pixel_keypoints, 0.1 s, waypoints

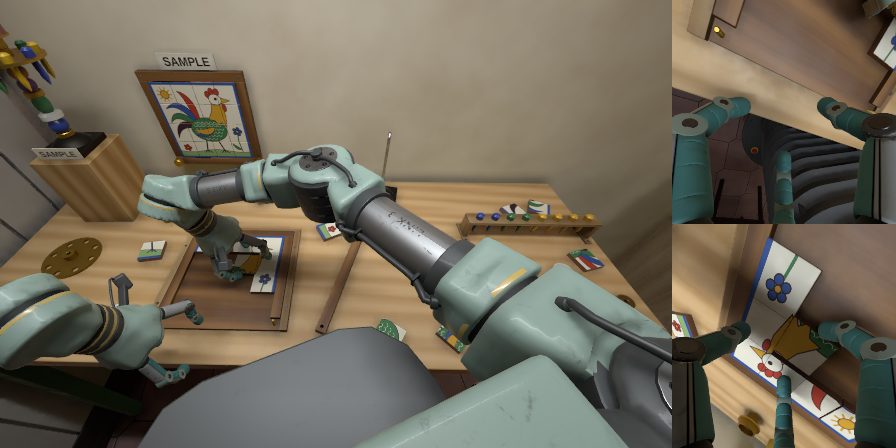R -206 81 649, 34 53 78, -94 16 30, 78, tips 0 -46 147, 41 24 146, -41 24 147. L -287 215 492, 15 48 86, 54 -77 33, 77, tips 0 46 147, 40 -23 146, -40 -23 147. Base. Head -21 47. Camera 573, 0 -68 -73

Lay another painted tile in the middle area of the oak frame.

R381506513431540512400547509t500500500i500500500m500500500 L287662501362638503321715499t500500500i501499500m500500500 B500500500 E502500
